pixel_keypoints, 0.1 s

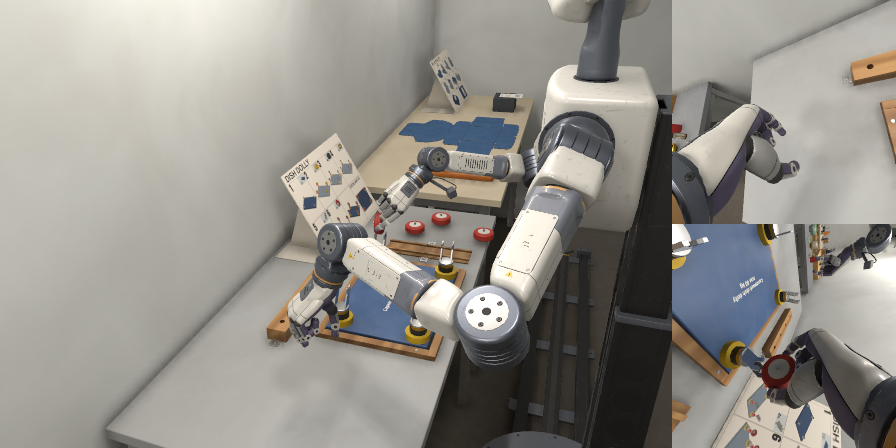R 127 -6 1596, -60 60 53, -32 43 -85, 37, tips 16 11 124, 16 82 125, 6 45 63, -10 43 56, -22 42 50. L -34 222 1142, 28 85 45, 95 -30 -3, 30, tips 15 -16 124, 15 -78 125, 6 -44 74, -10 -40 66, -21 -39 59. Base. Camera 847, -4 -90 -44

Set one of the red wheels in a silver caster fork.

R573458502546493498543503506t500520497i501481498m500500500r500500500l500500500 L463594500493661500472670500t500500500i500500500m500500500r500500500l500500500
